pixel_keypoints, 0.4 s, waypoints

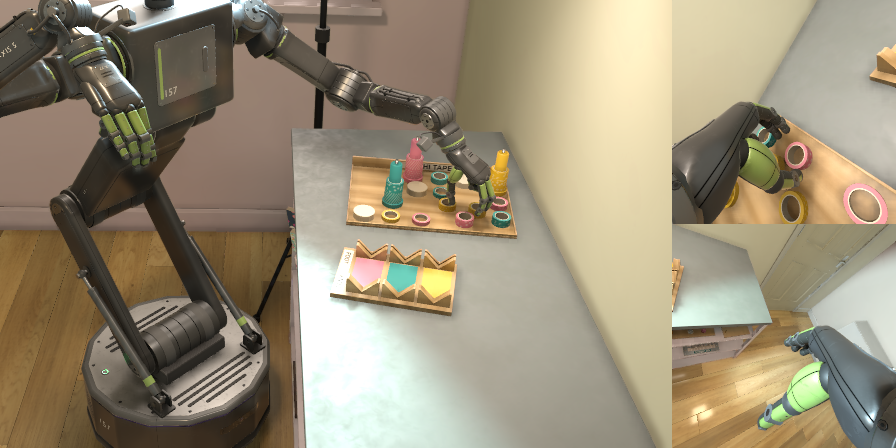R -343 -132 1358, -5 83 56, 75 40 -52, 96, tips 15 -12 123, 21 106 124, 4 106 125, -13 107 122, -28 104 102. L 302 -45 1923, -5 83 55, -85 -32 41, 53, tips 15 -13 124, 24 -81 125, 7 -80 125, -10 -40 66, -22 -39 60. Base. Camera 1081, 5 -83 -56

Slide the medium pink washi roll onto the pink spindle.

R284277500 L634417508615477506639490508t500493500i500507500m500507500r500500500l500500500
